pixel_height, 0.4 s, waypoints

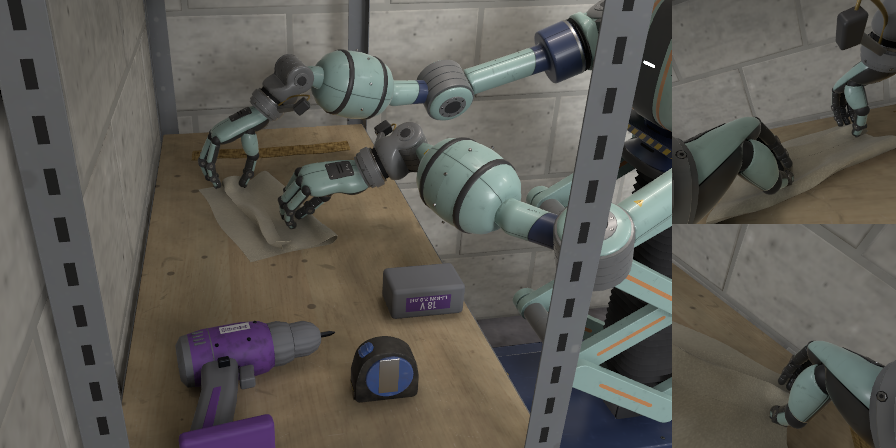R -190 514 1133, -12 99 -7, -95 -13 -28, 31, tips 15 23 124, 21 69 125, 4 69 125, -13 69 122. L -66 517 1013, -48 85 22, 84 37 40, 4, tips 15 -37 124, 21 -57 125, 4 -57 125, -13 -58 121. Camera 534, 0 47 88, 100 0 0

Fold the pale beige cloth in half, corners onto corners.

R225180019500500502487t499506500i500493500m500493500r500493500 L294212015500500500506t499506502i500500500m500500500r501500500
